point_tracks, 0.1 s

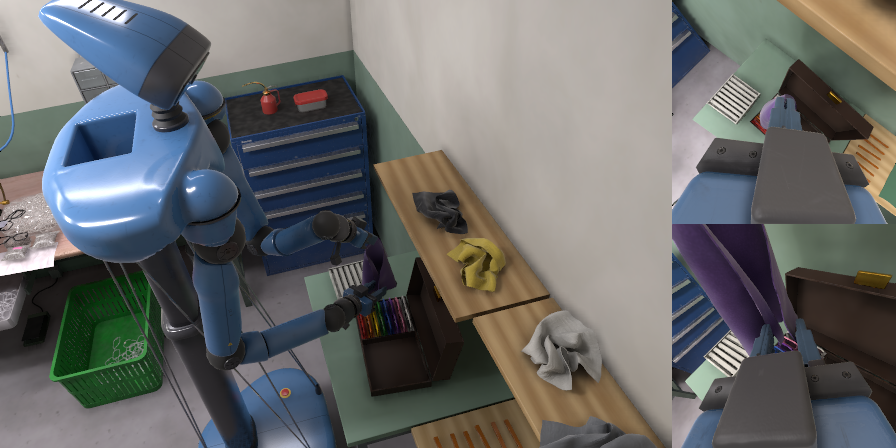R 133 206 1609, 64 -29 71, 76 37 -53, 34. L 107 45 1519, 59 19 78, 66 45 -61, 2. Base. Camera 1463, -9 -75 -66
0: (353.5, 302.7, 1.524)
1: (369.9, 283.9, 1.623)
2: (383.5, 291.3, 1.595)
10: (347.4, 230.9, 1.425)
11: (372.9, 239.8, 1.512)
12: (367.8, 236.3, 1.526)
base: (0.000, 0.000, 0.000)

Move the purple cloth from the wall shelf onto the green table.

0: (353.7, 302.7, 1.524)
1: (370.5, 284.2, 1.622)
2: (383.1, 291.1, 1.596)
10: (347.5, 230.9, 1.425)
11: (372.8, 239.7, 1.513)
12: (367.9, 236.4, 1.526)
